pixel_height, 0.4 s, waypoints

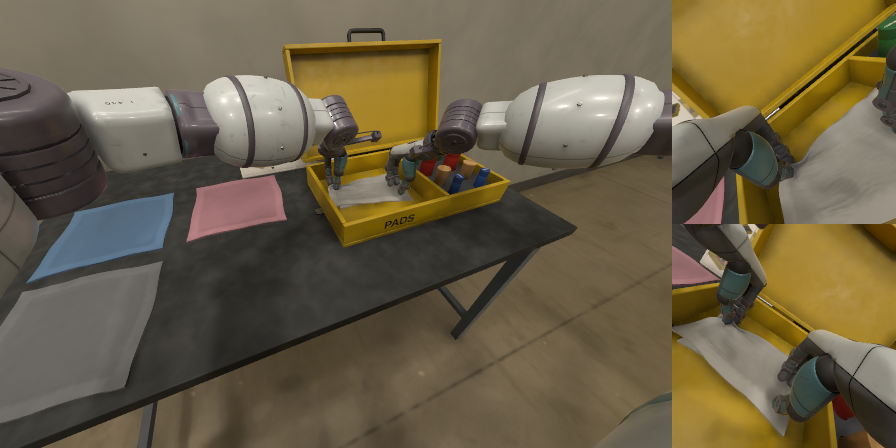R 190 387 612, -3 100 6, -38 -7 92, 26, tips 21 35 153, 30 81 155, 6 81 155. L -3 393 636, 1 100 0, 20 0 -98, 0, tips 23 -47 154, 31 -66 156, 6 -66 151. Base. Head -22 42. Camera 434, 0 67 74, 100 0 0

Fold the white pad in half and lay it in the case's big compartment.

R397185047500509499501t501500500i500500500m500501499 L334181041500500501500t503464484i497528487m500503499 B500500500 E500500
